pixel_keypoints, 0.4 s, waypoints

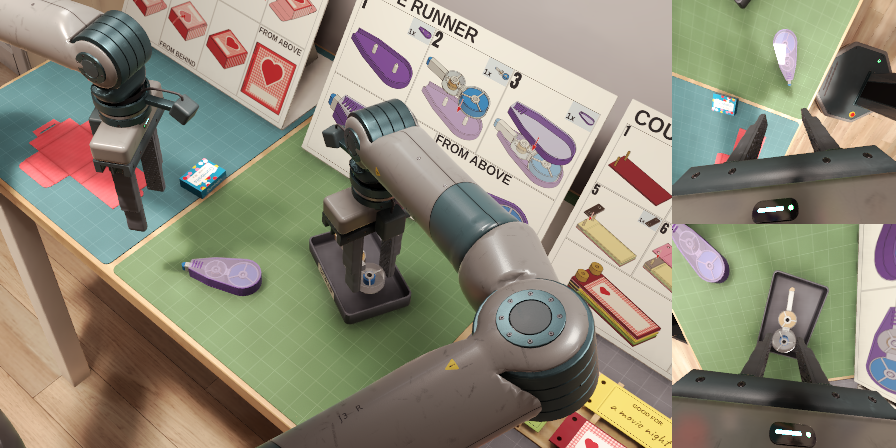R 47 67 1195, -2 66 75, 87 -36 34, 43. L -259 -30 1190, -1 65 76, -20 74 -64, 64. Base. Camera 999, 2 -65 -76

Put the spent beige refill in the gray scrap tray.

R538505517515601517550577515 L296371500 B500500500
